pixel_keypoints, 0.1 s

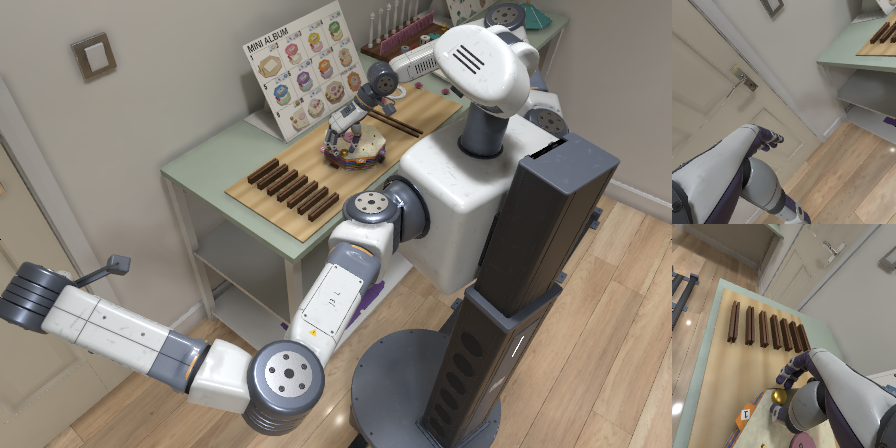R 22 -205 1381, -1 69 72, -95 22 -22, 27, tips 15 26 124, 24 68 125, 7 68 125, -10 40 66, -22 39 59. L -419 157 812, -1 69 72, 58 59 -55, 96, tips 15 12 123, 21 -106 124, 4 -106 125, -13 -107 122, -28 -104 102. Base. Camera 925, 1 -69 -72

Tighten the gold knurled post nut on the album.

R508334500512384502502392498t499500500i500500500m500501500r500500500l500500500 L216575500 B500500500
